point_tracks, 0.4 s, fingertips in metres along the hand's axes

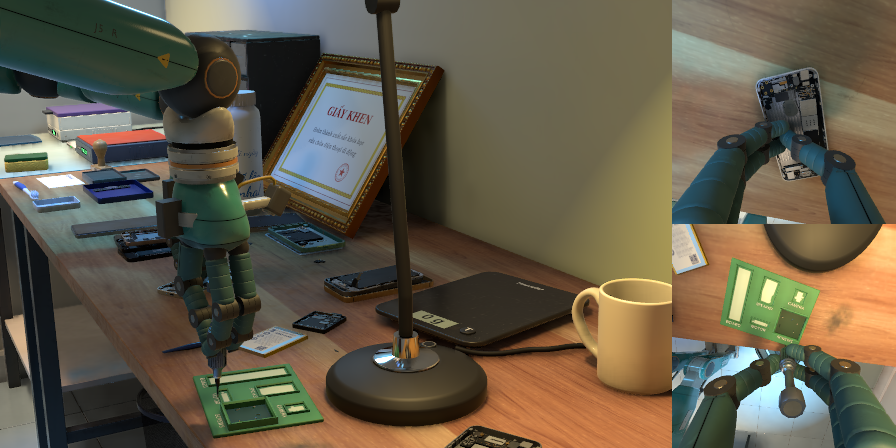R -110 101 843, 3 97 25, 61 18 -77, 4, tips 0 -11 144, 12 10 146, -12 11 145. L -193 64 1286, 2 97 24, 64 17 -75, 0, tips 0 4 144, 12 -3 146, -12 -4 145. Base. Camera 391, -2 -97 -25
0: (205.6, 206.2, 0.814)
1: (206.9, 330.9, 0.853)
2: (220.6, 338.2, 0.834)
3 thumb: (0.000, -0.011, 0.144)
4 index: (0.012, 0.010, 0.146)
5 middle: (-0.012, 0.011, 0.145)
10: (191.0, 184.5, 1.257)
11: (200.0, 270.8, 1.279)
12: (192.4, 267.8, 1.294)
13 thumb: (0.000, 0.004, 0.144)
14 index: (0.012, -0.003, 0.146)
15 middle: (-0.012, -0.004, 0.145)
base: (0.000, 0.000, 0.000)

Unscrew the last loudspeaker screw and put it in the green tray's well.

0: (205.8, 206.0, 0.814)
1: (208.2, 331.4, 0.851)
2: (219.5, 337.4, 0.836)
3 thumb: (0.000, 0.009, 0.134)
4 index: (0.012, -0.007, 0.138)
5 middle: (-0.012, -0.007, 0.137)
10: (203.6, 183.9, 1.265)
11: (210.4, 270.0, 1.285)
12: (205.9, 266.4, 1.303)
13 thumb: (0.000, -0.007, 0.139)
14 index: (0.012, 0.006, 0.142)
15 middle: (-0.012, 0.003, 0.142)
